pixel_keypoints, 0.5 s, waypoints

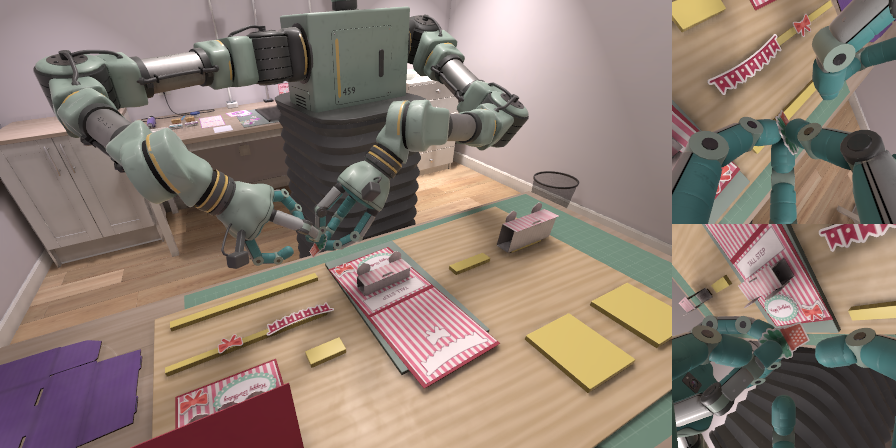R -56 23 560, 69 41 60, -66 -1 75, 48, tips 0 -32 132, 28 16 133, -28 16 132. L -19 27 579, -59 79 15, -69 -40 -60, 4, tips 0 10 146, 8 -6 146, -8 -5 146. Base. Camera 459, -6 -85 -53

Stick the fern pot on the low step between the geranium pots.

R406475496477521500456519494t500500500i499500500m500500500 L530440499484519502492525496t500497499i497502499m502502499 B500500500
